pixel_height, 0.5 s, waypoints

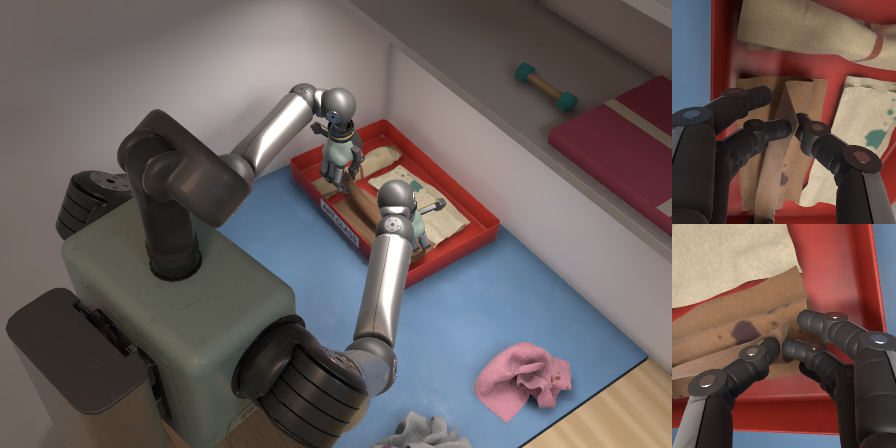R 169 1278 1167, 19 90 38, 41 28 -87, 0, tips 0 -12 146, 23 19 146, 0 6 145, -23 20 146. L 32 1255 1338, 9 99 9, 73 -13 67, 0, tips 0 13 146, 23 -18 147, 0 -1 138, -23 -20 146. Base. Camera 1349, 0 73 69, 100 -1 0

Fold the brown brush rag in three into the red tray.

R415226094510508496500t500504499i500500500m500493497r500500500 L353168113513493486500t500494498i500500500m500507496r500499500 B500500500
